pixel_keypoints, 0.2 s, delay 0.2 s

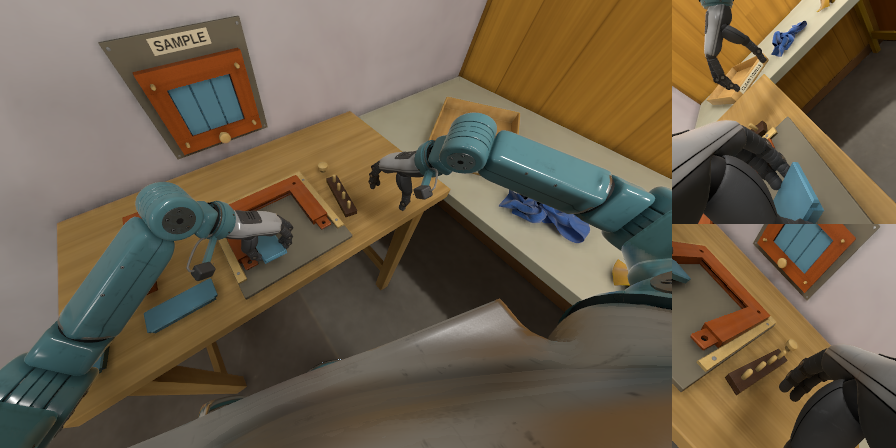R 124 -71 572, 0 57 82, -63 -64 44, 75, tips 15 2 124, 21 91 126, 4 92 125. L -140 55 528, 0 57 82, -83 45 -31, 45, tips 15 -15 124, 21 -76 125, 4 -74 124. Base. Camera 1403, 0 -57 -82

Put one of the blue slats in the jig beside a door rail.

R562393500567473497536436503t500500500i500500500m500501500 L424506540427554546447537534t503467491i499526493m500509498 B500500500
